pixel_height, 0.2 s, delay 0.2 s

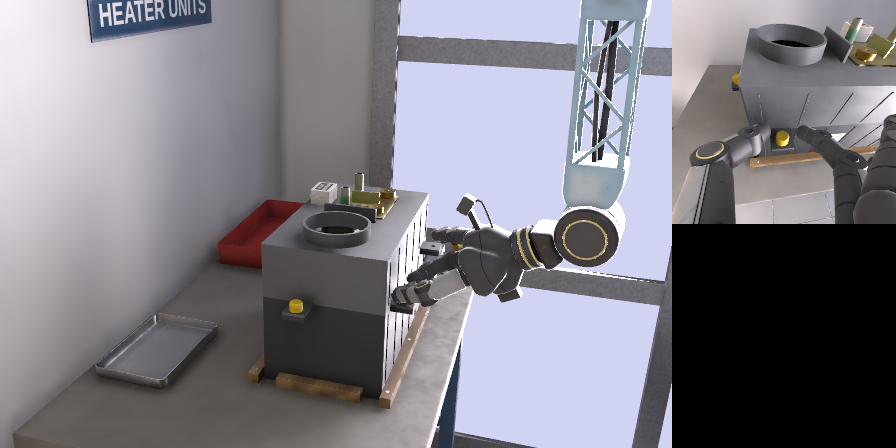R 127 465 980, -77 49 40, 44 -5 90, 34, tips 0 -30 176, 30 125 157, 0 27 178, -30 125 157. Base. Camera 651, 1 35 94, 100 -2 0

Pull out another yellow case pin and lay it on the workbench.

R411294166500500500501t500499500i500501500m500501500r500500500 B500500500
